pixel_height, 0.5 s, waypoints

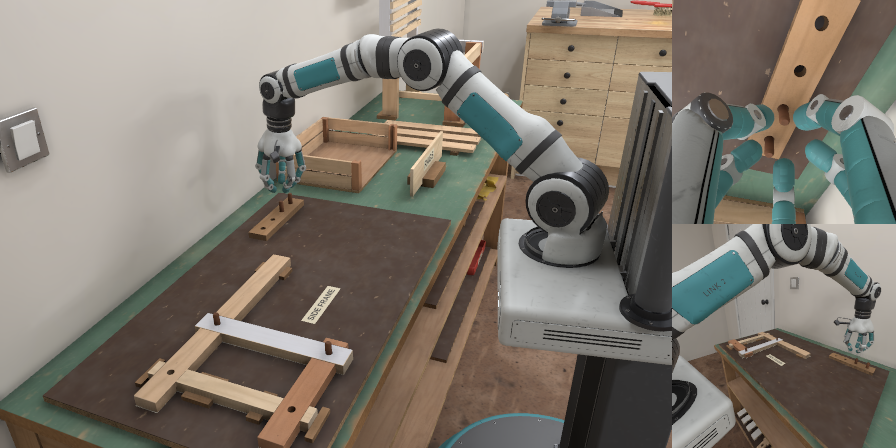R -162 624 1387, -6 100 5, -56 -8 82, 36, tips 0 -26 146, 24 -8 147, 15 21 147, -16 21 147, -25 -8 146. Base. Camera 743, -2 47 88, 100 3 0

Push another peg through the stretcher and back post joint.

R279191085494504492501t500500500i500500500m500500499r500500500l500500500 B500500500
